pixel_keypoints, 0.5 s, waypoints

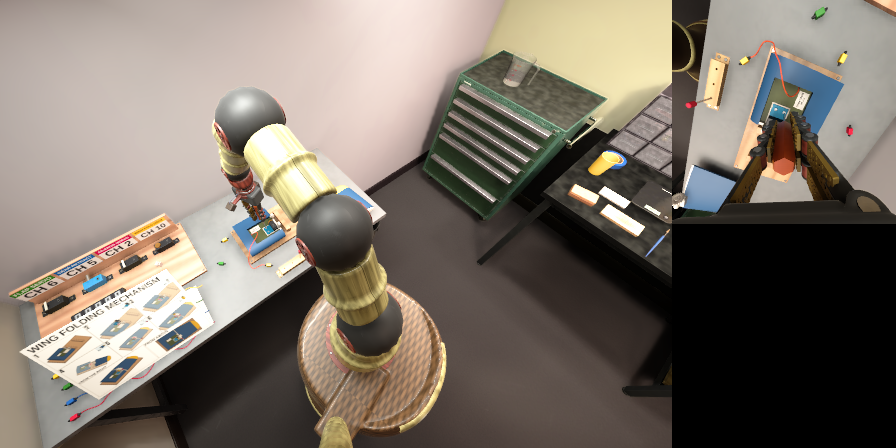R -301 -32 1064, 1 51 86, -88 -40 25, 21. Base. Camera 1046, 0 -53 -85

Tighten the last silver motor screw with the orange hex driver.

R417460500428484510422490491 B500500500
